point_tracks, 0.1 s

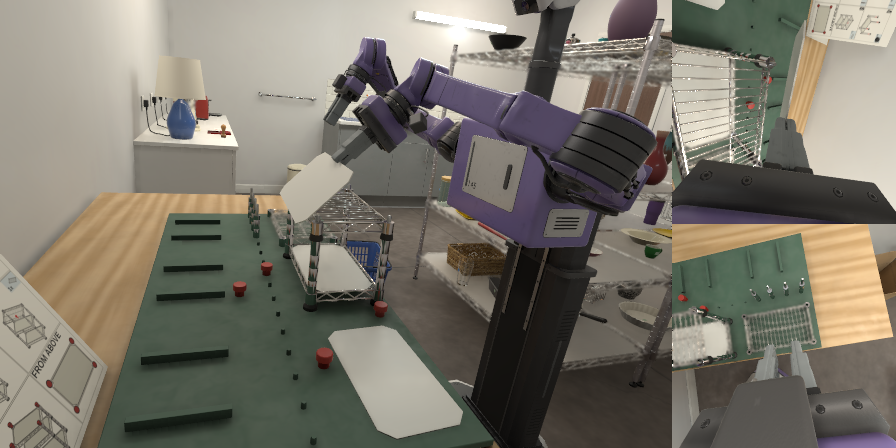R -15 -293 1130, -55 83 13, -28 -32 90, 20. L 9 -122 754, -75 66 3, -61 -68 -42, 1. Base. Camera 407, 10 -94 -32
0: (353.4, 80.9, 1.115)
1: (331.7, 118.9, 1.112)
2: (327.8, 117.7, 1.148)
10: (388.4, 114.6, 0.751)
11: (336.4, 153.2, 0.750)
12: (343.2, 161.5, 0.759)
base: (0.000, 0.000, 0.000)

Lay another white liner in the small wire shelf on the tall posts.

0: (353.4, 80.8, 1.115)
1: (331.8, 118.9, 1.112)
2: (327.8, 117.6, 1.149)
10: (397.0, 108.2, 0.795)
11: (348.1, 144.9, 0.792)
12: (354.2, 152.7, 0.801)
